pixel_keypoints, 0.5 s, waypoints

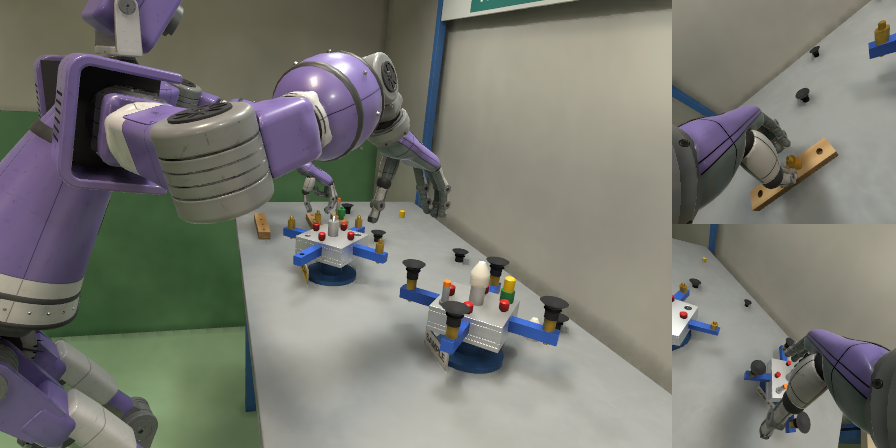R 107 -20 790, -6 95 31, 84 -12 53, 96, tips 15 -12 123, 21 106 124, 4 106 125, -13 107 122. L -51 -46 1431, -7 95 30, -99 -2 -16, 35, tips 15 -22 124, 23 -72 125, 7 -71 125, -10 -40 66. Base. Camera 468, 6 -95 -31

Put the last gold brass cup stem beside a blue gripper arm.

R574368500t500500500r500500500 L484426505470486504492487505t500500500i500499500m500500500r500499499 B500500500
